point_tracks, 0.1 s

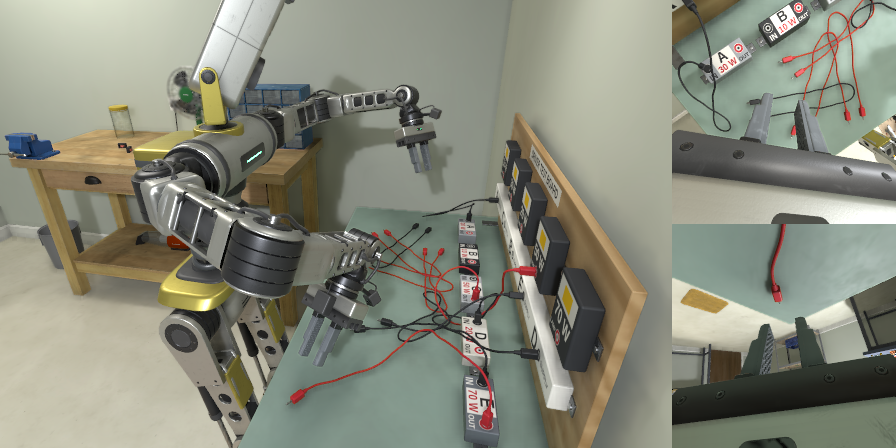R -42 234 746, -41 91 -6, 73 29 -62, 27. L 252 -164 1203, 25 97 6, -86 25 -44, 27. Base. Camera 1474, -3 -90 -44
0: (339.0, 291.8, 0.752)
1: (302.8, 347.0, 0.760)
2: (320.9, 359.6, 0.731)
10: (412.2, 125.8, 1.196)
11: (415.7, 167.9, 1.192)
12: (428.1, 164.9, 1.213)
base: (0.000, 0.000, 0.000)

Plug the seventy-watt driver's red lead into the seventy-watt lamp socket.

0: (338.2, 299.1, 0.767)
1: (300.8, 353.2, 0.769)
2: (318.8, 365.8, 0.740)
